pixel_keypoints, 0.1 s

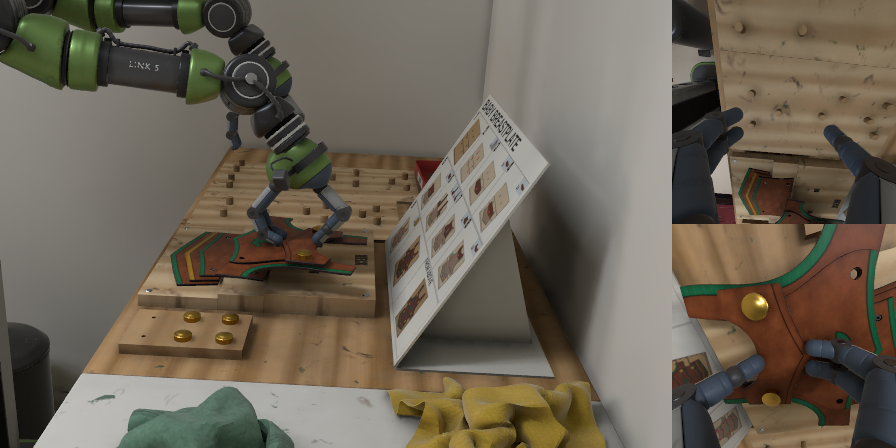R -52 29 1131, -1 95 31, -98 -6 17, 39, tips 0 -28 129, 12 29 131, -12 28 131. L -130 -150 1454, -5 95 32, 100 6 -1, 89, tips 0 53 145, 12 -52 147, -12 -53 146. Base. Camera 453, 4 -94 -33

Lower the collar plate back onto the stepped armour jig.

R466399545482516548453515542t500510496i500491497m500491497 L430277501460378502398373502t500500500i500499500m500500500 B500500500
